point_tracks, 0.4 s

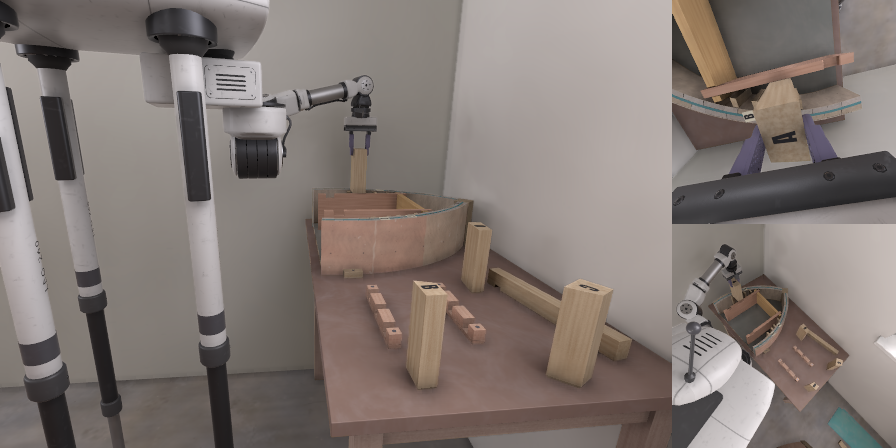R 84 -260 1282, -2 96 26, -99 1 -11, 44. Base. Camera 386, 2 -96 -27
0: (359.5, 116.5, 1.250)
1: (366.9, 151.3, 1.285)
2: (349.4, 151.0, 1.278)
base: (0.000, 0.000, 0.000)

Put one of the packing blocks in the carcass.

0: (359.3, 119.6, 1.252)
1: (365.3, 154.2, 1.287)
2: (350.5, 154.0, 1.281)
